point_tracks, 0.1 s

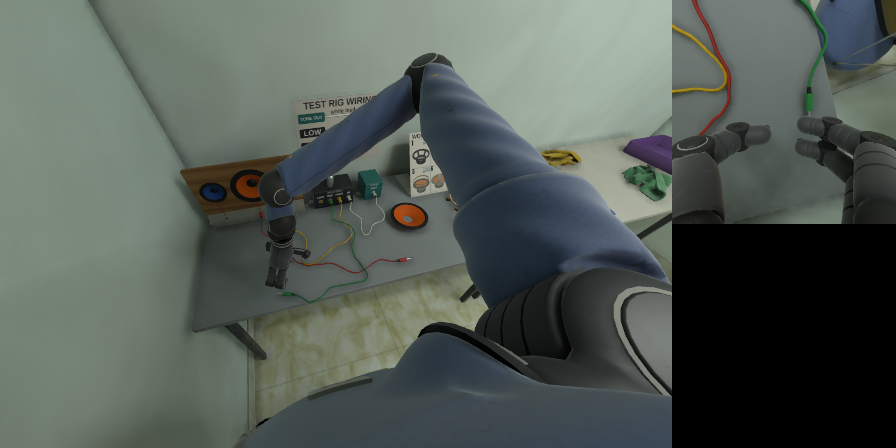R -182 172 783, -15 68 72, -19 69 -69, 28, tips 0 -27 159, 15 24 160, -15 25 160. Base. Head -25 48. Camera 762, 0 -67 -74
0: (281.5, 252.6, 0.696)
1: (284.7, 267.0, 0.799)
2: (279.7, 279.0, 0.766)
3: (0.000, -0.027, 0.159)
4: (0.015, 0.024, 0.160)
5: (-0.015, 0.025, 0.160)
base: (0.000, 0.000, 0.000)
head: (-0.431, 0.831)

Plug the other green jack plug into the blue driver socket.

0: (285.5, 262.2, 0.691)
1: (287.2, 276.2, 0.792)
2: (284.2, 288.9, 0.758)
4: (0.015, 0.025, 0.160)
head: (-0.429, 0.831)
